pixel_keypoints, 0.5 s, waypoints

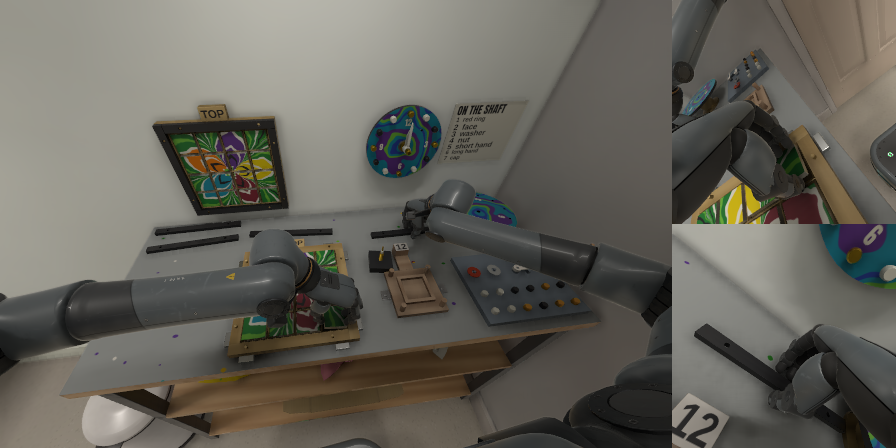R 226 15 755, 0 72 69, -13 -69 71, 26, tips 17 25 124, 25 67 125, 6 67 124, -13 40 67. L 3 198 534, -1 73 68, -99 6 -8, 37, tips 17 -12 124, 25 -67 124, 6 -64 123, -14 -43 57. Base. Camera 548, 0 -72 -69

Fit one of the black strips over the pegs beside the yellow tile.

R583460503575510514572503491t500509500i500491500m500491501r500500500 L499587497482638496516632499t500507499i501487500m500485501r500501503
